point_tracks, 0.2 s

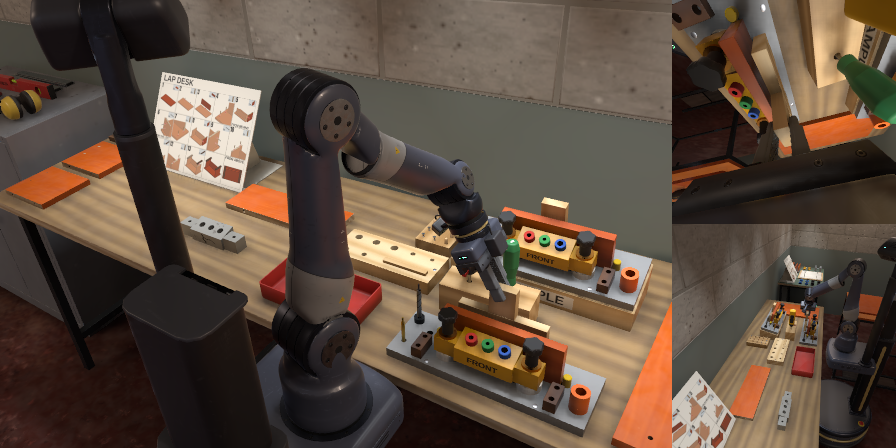R 297 120 1116, 46 85 24, 57 -50 66, 18. Base. Camera 899, -9 -83 -55
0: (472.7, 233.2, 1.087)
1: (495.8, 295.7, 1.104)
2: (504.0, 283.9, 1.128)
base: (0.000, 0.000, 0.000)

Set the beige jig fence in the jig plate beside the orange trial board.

0: (473.3, 232.9, 1.088)
1: (497.2, 294.3, 1.107)
2: (503.8, 284.7, 1.127)
